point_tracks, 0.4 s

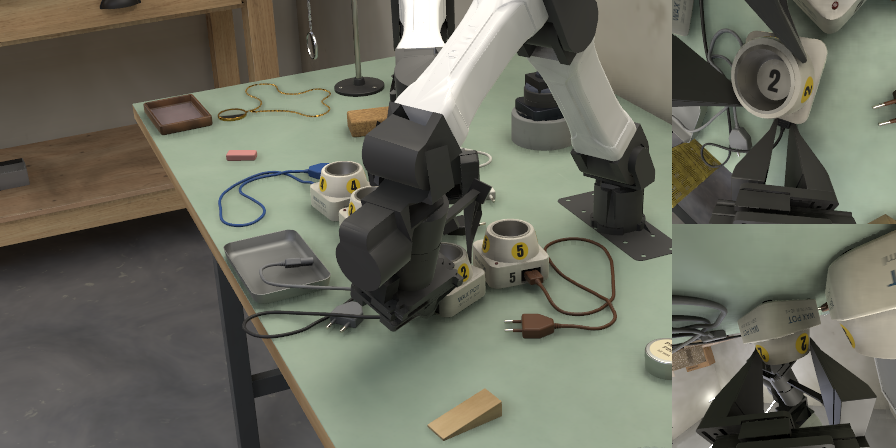R 122 38 1300, 6 78 -62, 99 -13 -7, 62. L 100 91 1266, -8 69 72, 69 56 -46, 17. Camera 1470, -7 -89 -44
0: (428.1, 177.5, 1.374)
1: (405.0, 260.4, 1.302)
2: (475.0, 251.1, 1.297)
10: (438.7, 230.6, 1.180)
11: (434.9, 313.1, 1.258)
12: (411.4, 293.8, 1.275)

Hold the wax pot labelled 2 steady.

0: (428.2, 177.7, 1.375)
1: (409.2, 259.8, 1.302)
2: (470.7, 251.7, 1.297)
10: (438.7, 230.6, 1.180)
11: (439.8, 317.1, 1.255)
12: (406.8, 289.8, 1.279)
